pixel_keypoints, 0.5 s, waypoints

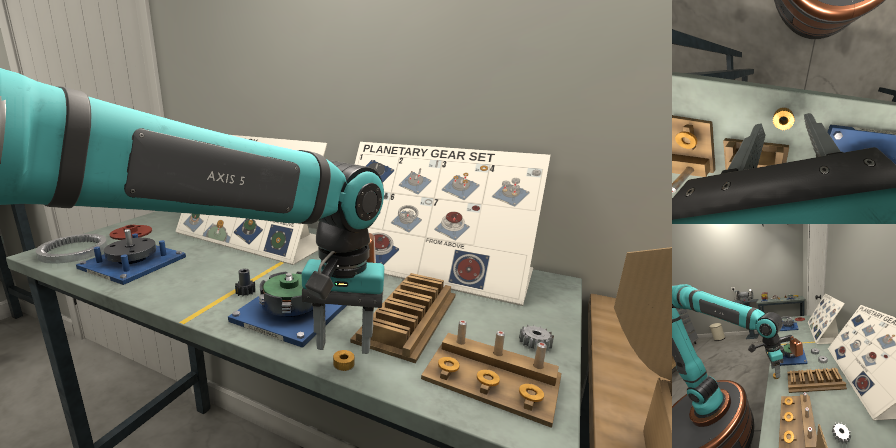R 11 174 620, 0 95 32, -99 -5 14, 56. Camera 406, -1 -95 -32

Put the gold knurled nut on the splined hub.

R506588515531698514481692514
